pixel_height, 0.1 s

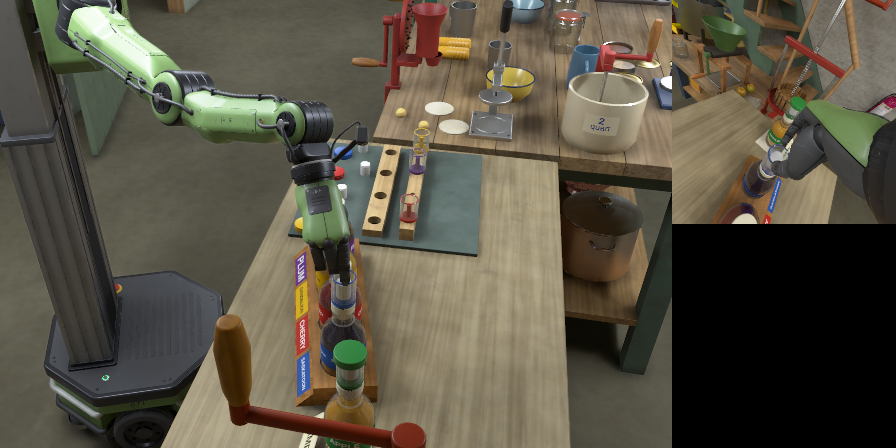R 7 698 840, 18 98 2, 7 0 -100, 18, tips 15 24 124, 15 70 125, 6 43 72, -10 40 65. Base. Camera 941, 0 59 81, 100 1 0

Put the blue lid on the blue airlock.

R343265245500500500502t500496500i500503500m500500502r500500500
